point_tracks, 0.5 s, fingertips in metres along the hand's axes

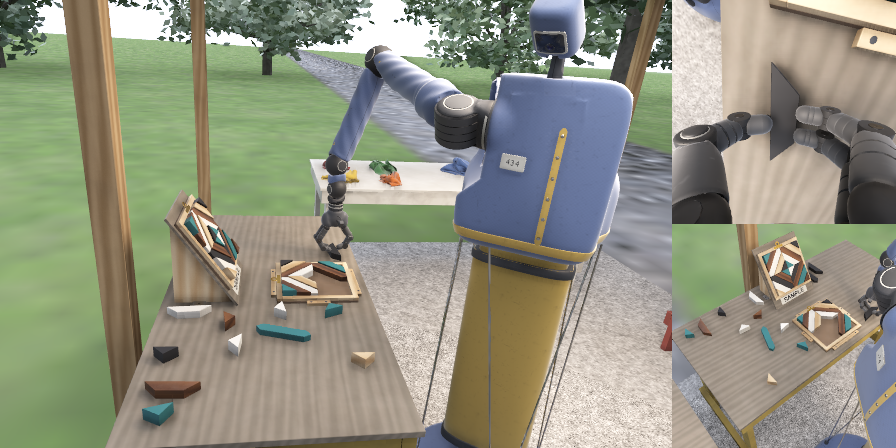R -13 106 1970, -6 93 36, -96 4 -27, 26, tips 0 -25 158, 15 23 160, -15 23 160. Base. Camera 1659, 6 -93 -35
0: (333.7, 221.4, 1.928)
1: (337.2, 248.1, 1.976)
2: (326.6, 248.7, 1.964)
3 thumb: (0.000, -0.025, 0.158)
4 index: (0.015, 0.023, 0.160)
5 middle: (-0.015, 0.023, 0.160)
base: (0.000, 0.000, 0.000)

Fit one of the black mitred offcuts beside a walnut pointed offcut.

0: (333.1, 213.8, 1.878)
1: (334.9, 241.3, 1.926)
2: (327.7, 242.0, 1.915)
3 thumb: (0.000, -0.020, 0.157)
4 index: (0.015, 0.018, 0.159)
5 middle: (-0.015, 0.019, 0.159)
